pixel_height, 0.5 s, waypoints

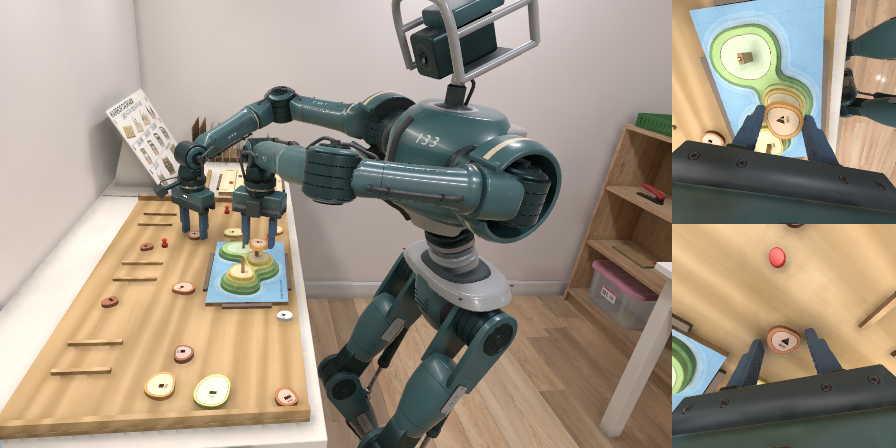R -328 548 1069, 0 100 1, -85 0 52, 54. L -135 482 917, 0 100 0, 98 0 -19, 48. Base. Camera 574, 4 42 91, 100 -9 0

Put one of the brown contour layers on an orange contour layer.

R194232020500500500474 L258243084500500500488 B500500500
